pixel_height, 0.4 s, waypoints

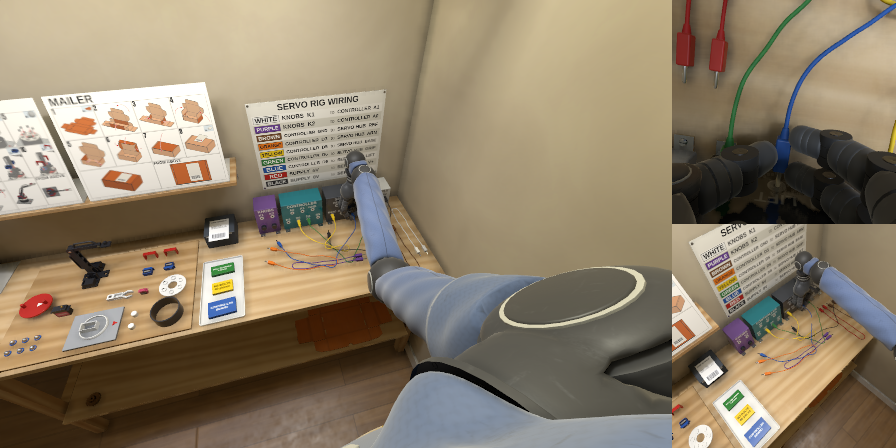R 72 886 942, 0 100 -1, -94 0 -34, 6, tips 0 -17 176, 15 13 178, -15 11 177. Base. Head -34 45. Camera 944, 0 71 70, 100 0 0

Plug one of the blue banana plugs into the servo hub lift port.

R351212058500500500494t500514494i500488495m500490496 B500500499 E501500
